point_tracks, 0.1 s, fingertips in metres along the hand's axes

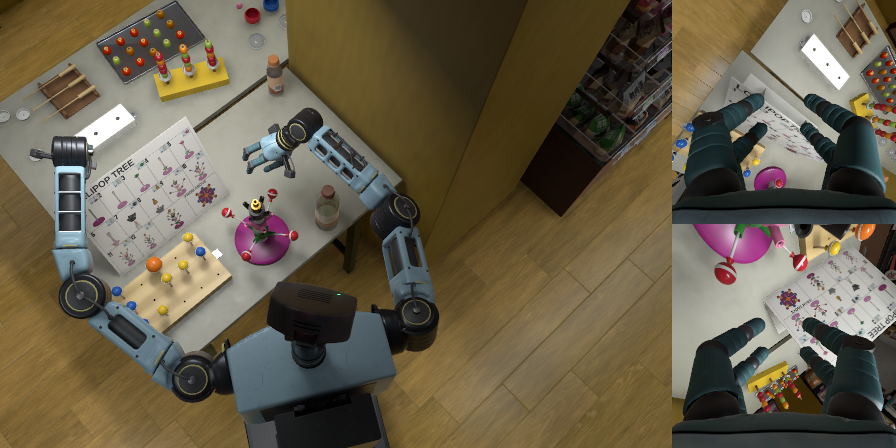R -205 -158 1845, -60 34 73, -74 13 -67, 37, tips 19 -27 131, 19 27 131, -19 26 131, -19 -26 131. L -619 -131 1700, -28 9 95, 16 -98 14, 40, tips 19 28 131, 19 -28 131, -19 -27 131, -19 27 131. Base. Camera 1897, 3 -37 -93
0: (281.2, 142.4, 1.757)
1: (264.9, 161.2, 1.864)
2: (247.0, 162.7, 1.826)
3 thumb: (0.019, -0.027, 0.131)
4 index: (0.019, 0.027, 0.131)
5 middle: (-0.019, 0.026, 0.131)
6 ring: (-0.019, -0.026, 0.131)
10: (72.6, 159.4, 1.585)
11: (78.6, 156.1, 1.704)
12: (73.3, 180.3, 1.695)
13 thumb: (0.019, 0.028, 0.131)
14 index: (0.019, -0.028, 0.131)
15 middle: (-0.019, -0.027, 0.131)
16 ring: (-0.019, 0.027, 0.131)
base: (0.000, 0.000, 0.000)

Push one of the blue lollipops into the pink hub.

0: (253.5, 161.4, 1.708)
1: (238.6, 171.9, 1.819)
2: (220.8, 179.1, 1.783)
3 thumb: (0.019, -0.028, 0.131)
10: (72.6, 159.4, 1.585)
11: (78.6, 156.1, 1.704)
12: (73.4, 180.2, 1.695)
